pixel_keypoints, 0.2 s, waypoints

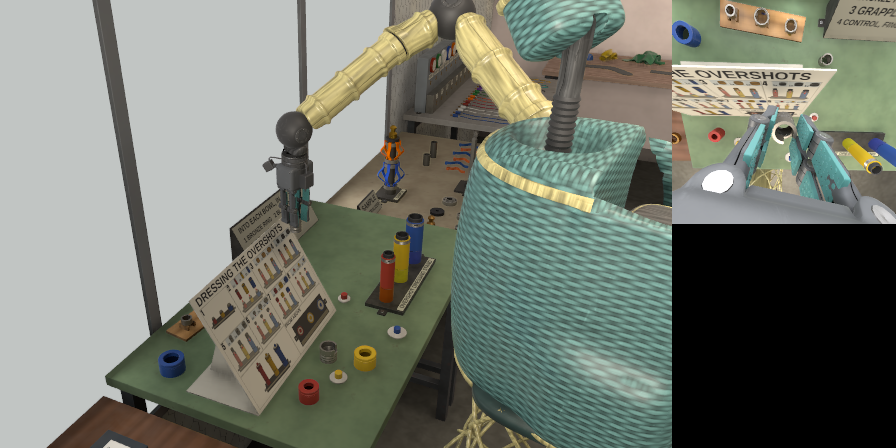R -103 -23 1596, -2 86 50, 63 -38 68, 27. Base. Camera 1064, 0 -88 -47

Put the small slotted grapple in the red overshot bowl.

R478428515472494517484486512
